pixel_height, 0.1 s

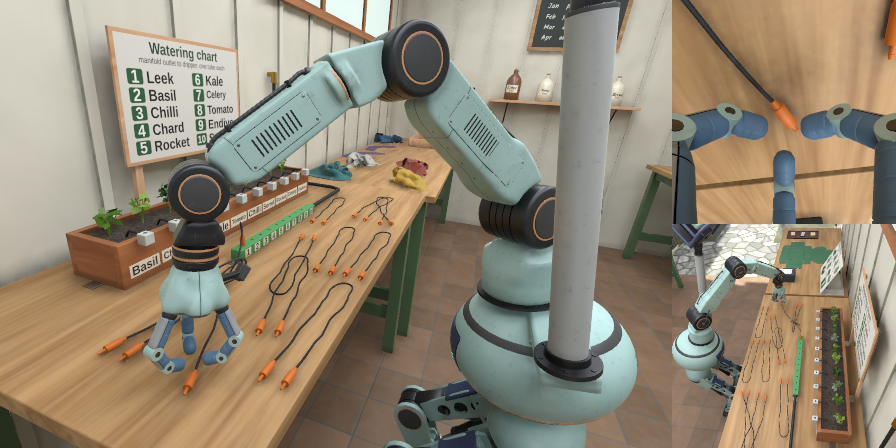R -187 382 425, -6 99 -13, 48 -9 -87, 29, tips 0 -22 132, 20 11 132, -19 11 133. Base. Camera 418, 2 35 94, 100 -6 0

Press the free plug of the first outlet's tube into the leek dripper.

R191361036500500500499t500500500i500500500m500500500 B500500500
